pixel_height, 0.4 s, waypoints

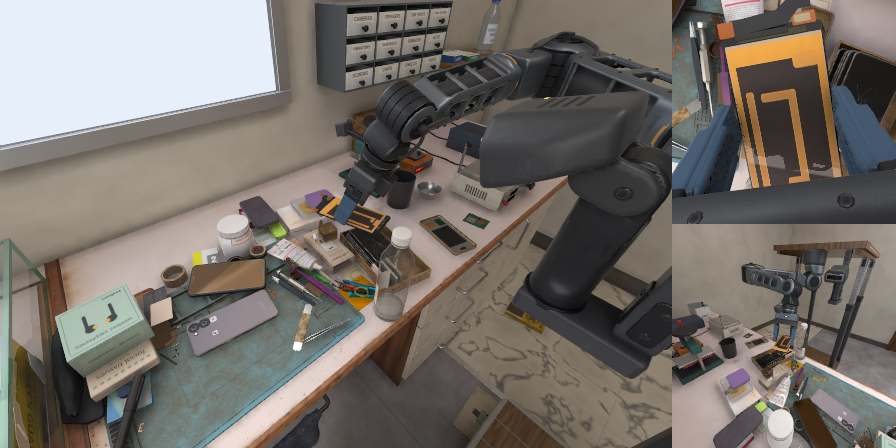R 33 359 505, -32 93 19, 51 0 86, 68. Camera 540, 0 62 78, 100 -1 0

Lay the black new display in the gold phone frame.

R397202135500546500495
